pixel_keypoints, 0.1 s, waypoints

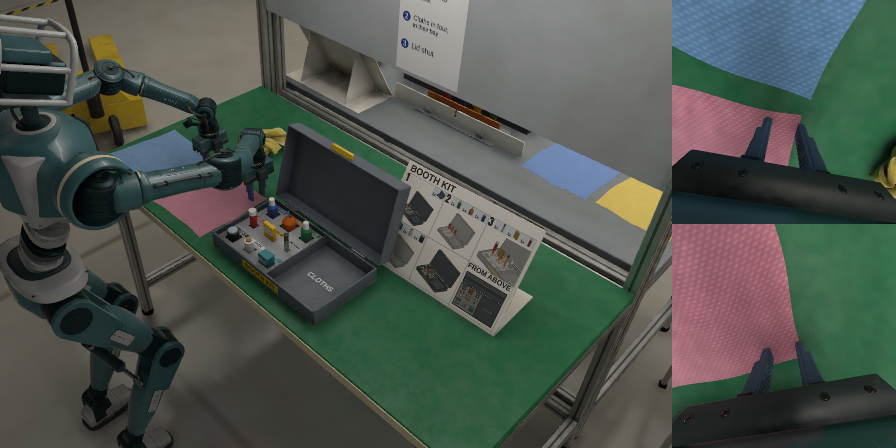R -251 -94 2066, -3 76 65, 74 -42 53, 32. L -409 -198 2180, -1 76 65, 67 -47 57, 33. Base. Camera 2094, 1 -76 -65

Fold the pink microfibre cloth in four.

R417409500414460501427450500 L373365501383406501371416501 B500500500
